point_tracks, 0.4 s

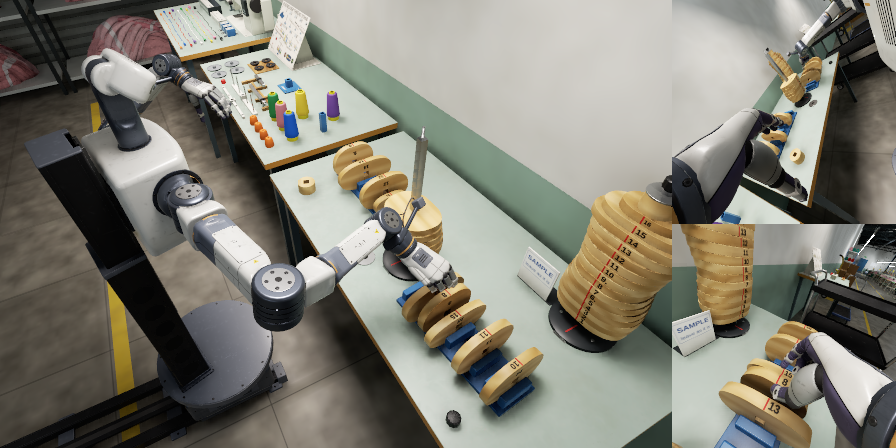R 273 138 1014, 47 53 70, 60 39 -70, 16, tips 15 25 125, 15 69 126, 6 43 74, -10 40 66, -21 39 59. L -420 -365 1382, 35 78 51, -80 -4 60, 96, tips 15 12 123, 21 -106 124, 4 -106 125, -13 -107 122, -28 -104 102. Base. Camera 998, -6 -72 -69
0: (429.2, 255.3, 0.929)
1: (438.3, 274.7, 1.026)
2: (449.6, 281.7, 1.001)
3: (0.015, 0.025, 0.125)
4: (0.015, 0.069, 0.126)
5: (0.006, 0.043, 0.074)
6: (-0.010, 0.040, 0.066)
7: (-0.021, 0.039, 0.059)
10: (193.2, 82.3, 1.320)
11: (201.7, 118.1, 1.416)
12: (222.6, 114.0, 1.347)
13: (0.015, 0.012, 0.123)
14: (0.021, -0.106, 0.124)
15: (0.004, -0.106, 0.125)
16: (-0.013, -0.107, 0.122)
17: (-0.028, -0.104, 0.102)
base: (0.000, 0.000, 0.000)

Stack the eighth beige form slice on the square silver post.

0: (443.0, 261.2, 0.926)
1: (443.2, 280.4, 1.028)
2: (453.2, 289.8, 1.006)
4: (0.016, 0.068, 0.126)
6: (-0.010, 0.040, 0.065)
7: (-0.022, 0.039, 0.059)
